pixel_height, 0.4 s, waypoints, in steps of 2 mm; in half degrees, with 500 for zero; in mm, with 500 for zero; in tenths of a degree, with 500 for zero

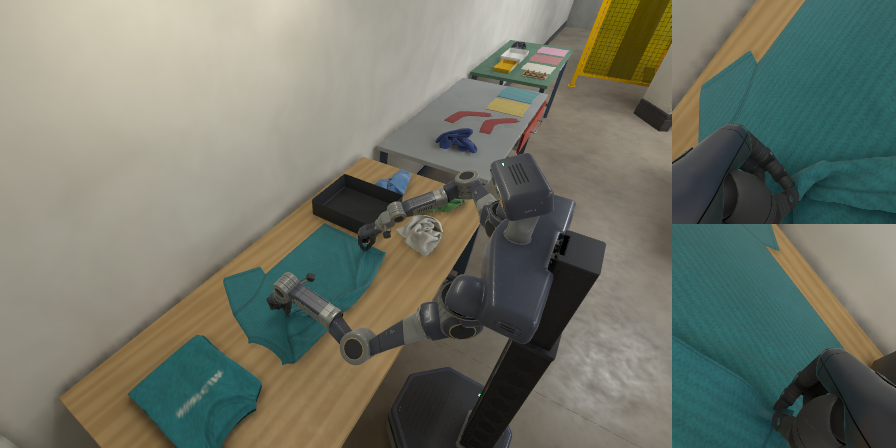R 128 1141 1195, 0 100 0, -98 0 18, 0, tips 14 44 122, 17 56 125, 7 45 63, -10 43 56, -22 42 51. L -189 1150 860, 12 98 -17, 56 -21 -80, 0, tips 16 -41 122, 16 -54 124, 7 -45 63, -10 -43 56, -22 -42 51. Base. Camera 1987, 0 64 77, 100 0 0

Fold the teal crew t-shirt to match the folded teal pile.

R368246429500504500500t506533481i507465479m500500500r500500500l500500500 L288308432503500502500t504468482i507532480m500500500r500500500l500500500 B500500500
